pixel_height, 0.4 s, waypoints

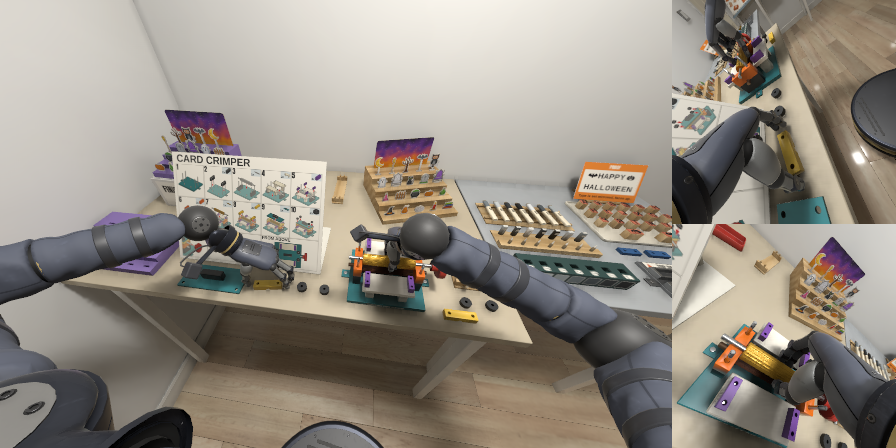R 139 446 355, 0 100 0, 14 0 99, 21, tips 15 29 124, 24 65 125, 6 65 124, -10 40 63, -21 39 57. L -177 501 330, 0 100 -1, -100 0 -3, 88, tips 15 4 124, 24 -97 125, 6 -100 125, -10 -40 64, -22 -39 58. Base. Camera 522, 0 67 74, 100 0 0

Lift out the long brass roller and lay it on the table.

R391259082500500500485t503530488i498486495m499487494r500500496l500500497 L261264092500500500499t500499500i500500500m500503500r500500502l501500501 B500500500
